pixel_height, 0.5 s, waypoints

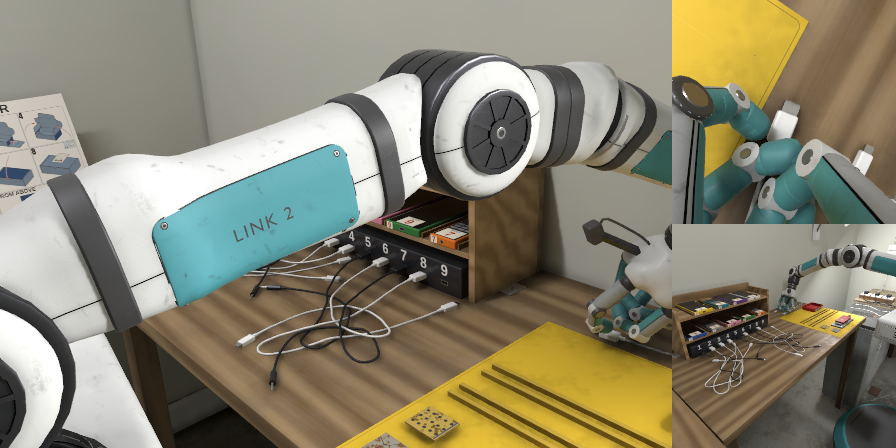R 338 447 754, -31 89 34, 93 21 31, 21, tips 0 -28 132, -21 7 91, 9 11 130, 13 0 116, 11 -10 115. Base. Camera 459, -2 34 94, 100 7 0

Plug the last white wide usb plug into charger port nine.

R615337000500500500496t500500500i501500502m496496495r499495495l502505495 B500500500
